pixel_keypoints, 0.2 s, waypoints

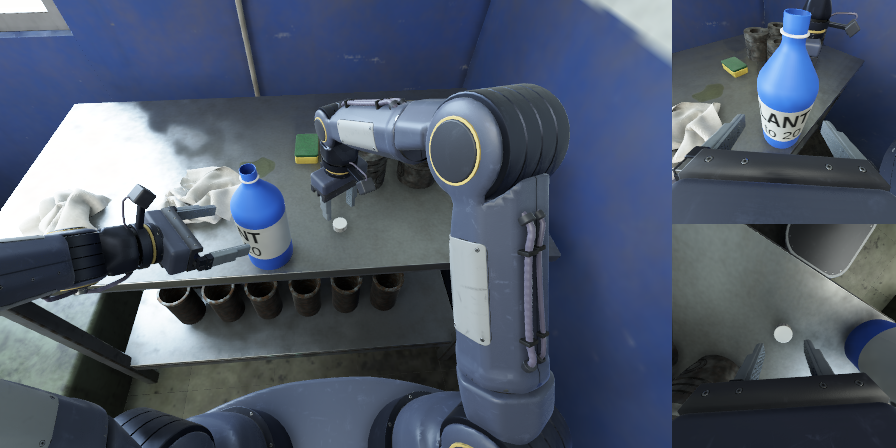R 7 -38 739, 0 60 80, -79 49 -37, 56. L -203 10 601, 65 -16 75, 67 59 -45, 110. Camera 639, 0 -60 -80

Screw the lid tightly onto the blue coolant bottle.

R503417504515464504489488504 L322526503
